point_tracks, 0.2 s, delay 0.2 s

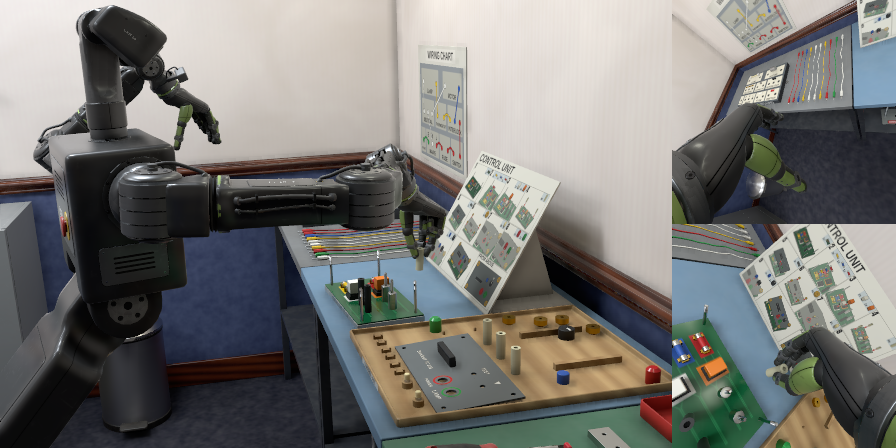R 173 54 1595, 6 97 22, 72 -20 66, 7, tips 16 34 124, 24 56 125, 6 56 126, -10 42 57, -22 42 51. L -338 -199 1878, 4 97 24, -70 20 -68, 96, tips 15 12 123, 21 -106 124, 4 -106 125, -13 -107 122, -28 -104 102. Base. Camera 579, -5 -97 -25
0: (416.6, 192.2, 1.569)
1: (414.5, 250.6, 1.586)
2: (422.9, 247.8, 1.604)
3: (0.016, 0.034, 0.124)
4: (0.024, 0.056, 0.125)
5: (0.006, 0.056, 0.126)
6: (-0.010, 0.042, 0.057)
7: (-0.022, 0.042, 0.051)
10: (191.9, 91.5, 1.848)
11: (176.2, 144.5, 1.838)
12: (215.5, 138.3, 1.917)
13: (0.015, 0.012, 0.123)
14: (0.021, -0.106, 0.124)
15: (0.004, -0.106, 0.125)
16: (-0.013, -0.107, 0.122)
17: (-0.028, -0.104, 0.102)
base: (0.000, 0.000, 0.000)

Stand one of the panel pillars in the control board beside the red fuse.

0: (390.9, 178.7, 1.644)
1: (391.1, 234.4, 1.664)
2: (396.2, 232.3, 1.679)
3: (0.016, 0.044, 0.122)
4: (0.023, 0.053, 0.124)
5: (0.006, 0.051, 0.124)
7: (-0.021, 0.041, 0.052)
10: (191.8, 91.7, 1.849)
11: (176.1, 144.7, 1.838)
12: (215.4, 138.5, 1.918)
